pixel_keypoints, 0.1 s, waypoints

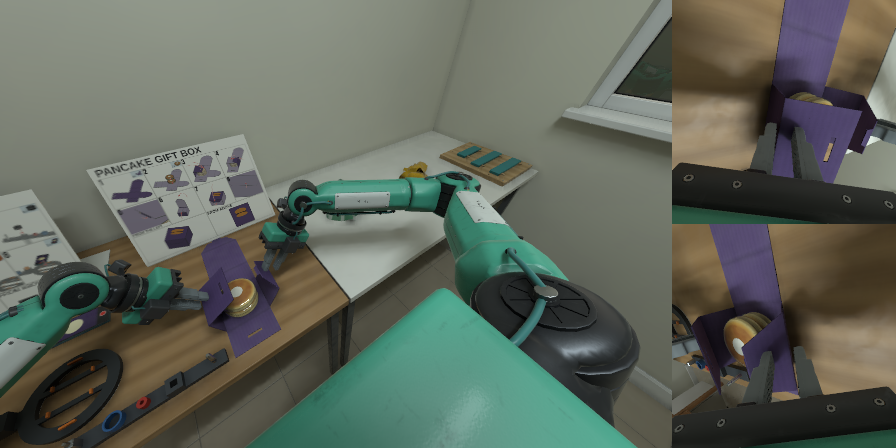R -172 109 596, -45 82 35, 68 7 73, 23. L -324 181 528, 46 38 80, 67 -74 -5, 18. Base. Camera 571, 0 -73 -69

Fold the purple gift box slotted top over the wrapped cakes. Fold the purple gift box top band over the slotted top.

R444510485419566482434565484 L315597521376599517367616518 B500500500
